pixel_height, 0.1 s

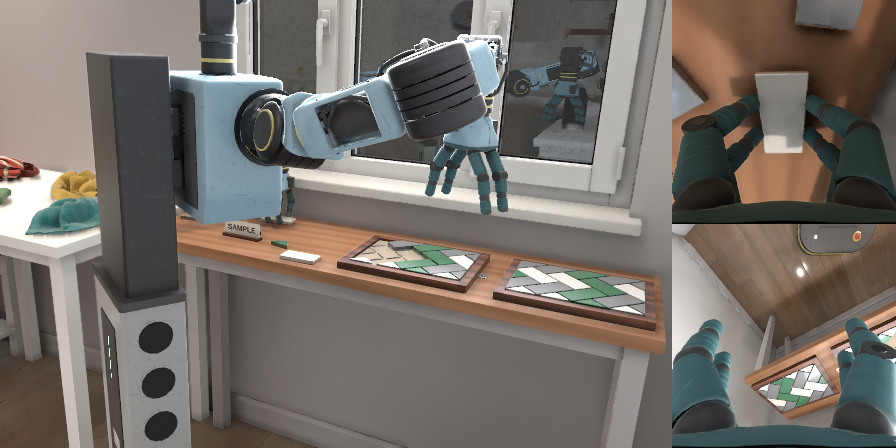R 220 231 970, 0 100 0, -53 0 85, 112, tips 19 -66 131, 19 66 131, -19 66 131, -19 -66 131. L -154 485 1709, 0 100 0, 36 0 93, 39, tips 19 26 131, 19 -29 131, -19 -28 131, -19 27 131. Base. Camera 506, 1 28 96, 100 -3 0

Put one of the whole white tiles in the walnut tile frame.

R464195275500500500500t500500500i500500500m500500500r500500500 L282210042500507499485t500492498i500513497m500515497r500486496 B500500500
